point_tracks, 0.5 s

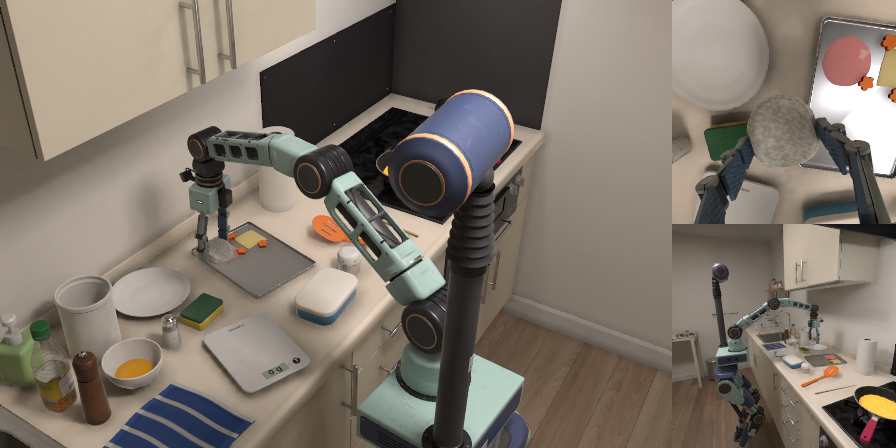R -301 51 1846, -4 83 56, 39 -50 77, 81. Base. Camera 1194, 0 -84 -55
0: (210.2, 202.7, 1.779)
1: (202.3, 254.7, 1.807)
2: (223.2, 233.4, 1.885)
base: (0.000, 0.000, 0.000)

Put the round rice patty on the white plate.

0: (179.3, 220.0, 1.758)
1: (172.9, 272.6, 1.785)
2: (191.2, 249.4, 1.866)
